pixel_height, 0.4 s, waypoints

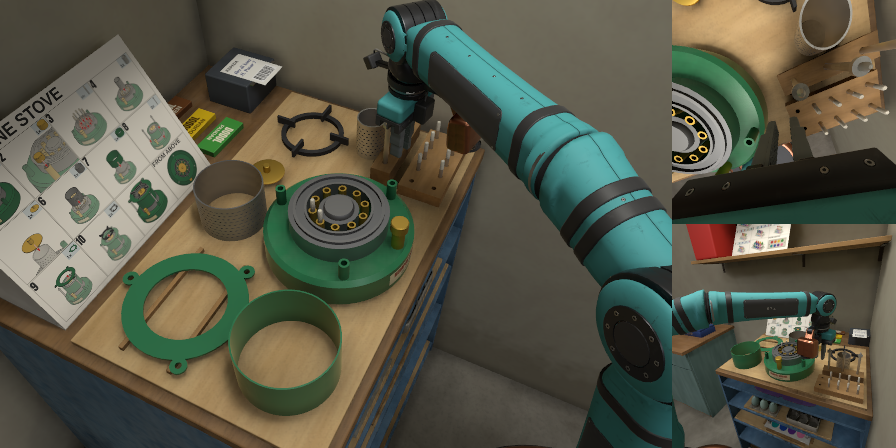R 116 695 788, -1 100 0, 59 1 80, 17. Camera 827, 0 75 66, 100 0 0

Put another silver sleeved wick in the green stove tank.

R420152079500501499500
